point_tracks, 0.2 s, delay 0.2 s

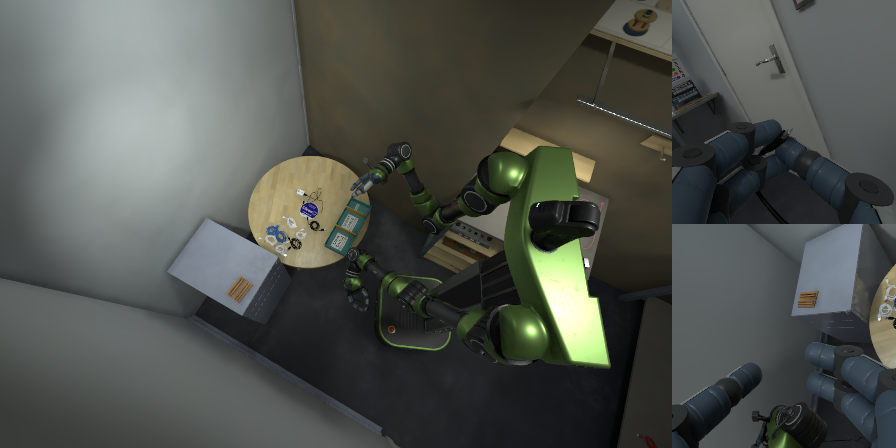R 78 -129 1324, -75 56 37, 8 -46 88, 30, tips 0 -24 145, 12 23 146, -12 23 146. L 118 374 1453, 36 89 -27, -84 44 33, 0, tips 0 3 144, 12 -10 147, -12 -1 146. Base. Camera 1984, 1 -36 -93
0: (378.0, 172.6, 1.280)
1: (354.1, 193.4, 1.302)
2: (354.5, 188.6, 1.346)
3: (0.000, -0.024, 0.145)
4: (0.012, 0.023, 0.146)
5: (-0.012, 0.023, 0.146)
10: (351.6, 282.3, 1.486)
11: (359.9, 308.7, 1.457)
12: (363.8, 307.0, 1.450)
13: (0.000, 0.003, 0.144)
14: (0.012, -0.010, 0.147)
15: (-0.012, -0.001, 0.146)
base: (0.000, 0.000, 0.000)

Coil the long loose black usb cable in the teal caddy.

0: (378.0, 172.7, 1.280)
1: (354.1, 193.5, 1.302)
2: (354.5, 188.7, 1.346)
10: (342.2, 292.7, 1.482)
11: (365.1, 303.9, 1.503)
12: (367.0, 302.1, 1.489)
13: (0.000, -0.009, 0.138)
14: (0.012, 0.003, 0.141)
15: (-0.012, 0.007, 0.141)
